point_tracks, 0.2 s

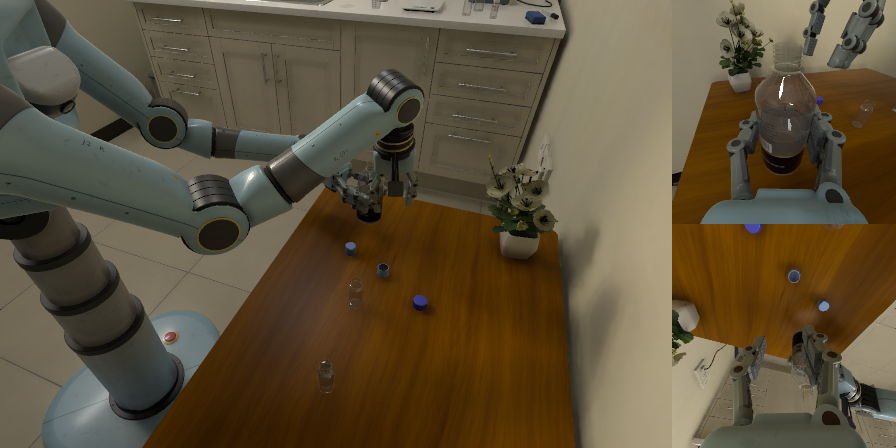R 111 -45 744, 10 61 78, -99 5 10, 48. L 88 -61 859, 74 53 -41, -66 49 -57, 55. Camera 617, -1 -76 -65
0: (392.7, 153.6, 0.650)
1: (409.2, 199.0, 0.741)
2: (374.4, 200.7, 0.747)
10: (334.4, 171.1, 0.908)
11: (363.6, 203.9, 0.838)
12: (383.6, 188.9, 0.880)

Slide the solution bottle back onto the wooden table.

0: (378.1, 125.8, 0.659)
1: (396.9, 173.6, 0.750)
2: (363.3, 170.4, 0.766)
10: (334.3, 170.9, 0.908)
11: (364.9, 202.6, 0.840)
12: (382.3, 189.6, 0.877)
